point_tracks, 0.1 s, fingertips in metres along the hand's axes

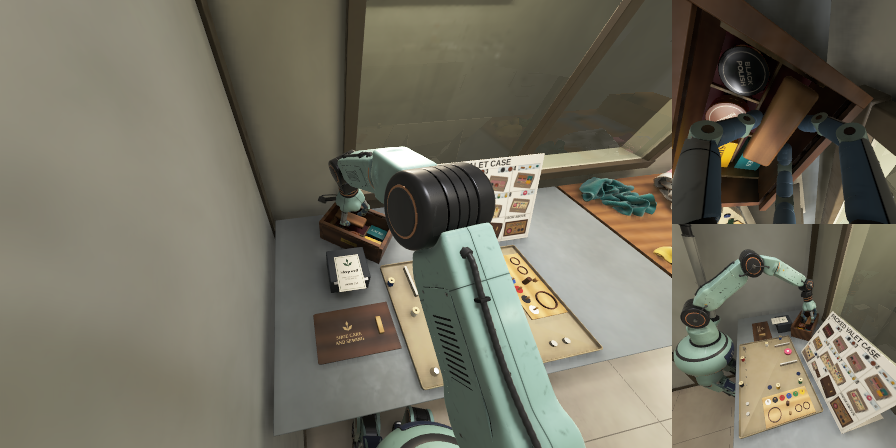R 59 -32 818, 13 47 87, 47 -80 36, 41, tips 0 -35 147, 21 14 145, -22 14 145. Base. Camera 665, 0 -66 -75
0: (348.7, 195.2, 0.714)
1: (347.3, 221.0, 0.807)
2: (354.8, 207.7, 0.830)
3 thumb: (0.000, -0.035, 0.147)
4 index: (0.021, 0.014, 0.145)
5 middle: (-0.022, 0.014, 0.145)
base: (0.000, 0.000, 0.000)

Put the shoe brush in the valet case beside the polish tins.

0: (348.4, 200.4, 0.730)
1: (348.0, 223.3, 0.827)
2: (353.5, 213.5, 0.843)
3 thumb: (0.000, -0.021, 0.143)
4 index: (0.023, 0.005, 0.144)
5 middle: (-0.023, 0.006, 0.144)
